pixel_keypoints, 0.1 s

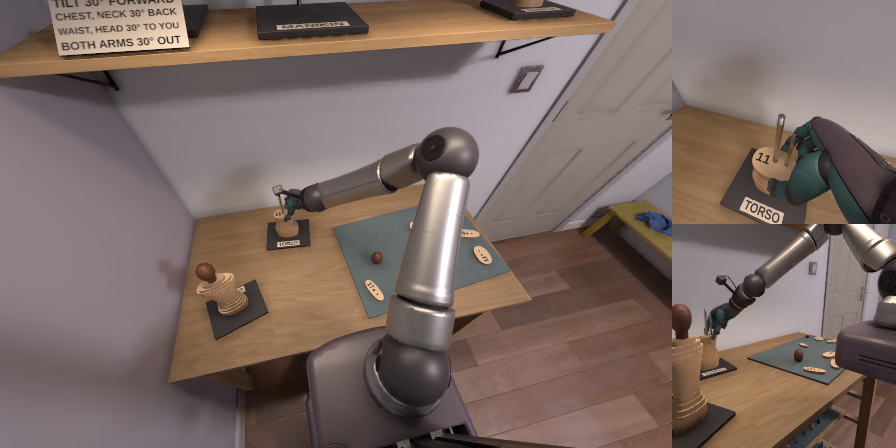R -175 -41 878, -48 59 65, -13 -78 62, 26, tips 15 19 125, 15 75 126, 6 45 63, -11 42 57, -22 42 52. Base. Camera 805, 0 -62 -79

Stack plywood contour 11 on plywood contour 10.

R463448502450491499450473506t500495500i500505500m500500500r500500500l501500500 B500500500
